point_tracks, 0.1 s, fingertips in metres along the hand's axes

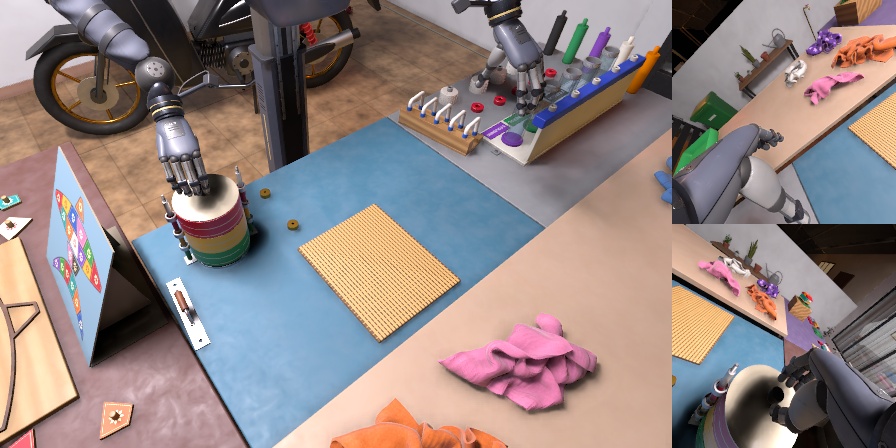R -281 -86 864, 10 78 62, 39 54 -74, 33, tips 15 23 124, 21 71 126, 4 71 125, -12 71 122, -28 73 109. L 337 -261 847, -1 65 76, -56 -63 53, 96, tips 15 12 123, 21 -106 124, 4 -106 125, -13 -107 122, -28 -104 102. Base. Camera 818, 1 -65 -76
0: (180.7, 128.8, 0.790)
1: (197.8, 176.0, 0.884)
2: (201.6, 187.9, 0.845)
3 thumb: (0.015, 0.023, 0.124)
4 index: (0.021, 0.071, 0.126)
5 middle: (0.004, 0.071, 0.125)
6 ring: (-0.012, 0.071, 0.122)
7 little: (-0.028, 0.073, 0.109)
10: (521.0, 36.6, 0.756)
11: (479.2, 81.9, 0.878)
12: (523.3, 108.6, 0.817)
13 thumb: (0.015, 0.012, 0.123)
14 index: (0.021, -0.106, 0.124)
15 middle: (0.004, -0.106, 0.125)
16 ring: (-0.013, -0.107, 0.122)
17 little: (-0.028, -0.104, 0.102)
base: (0.000, 0.000, 0.000)

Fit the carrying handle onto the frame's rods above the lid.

0: (180.1, 126.4, 0.786)
1: (197.3, 174.0, 0.881)
2: (201.1, 186.0, 0.841)
3 thumb: (0.014, 0.023, 0.124)
6 ring: (-0.012, 0.070, 0.122)
10: (521.9, 34.0, 0.752)
11: (479.9, 79.8, 0.874)
12: (524.2, 106.6, 0.813)
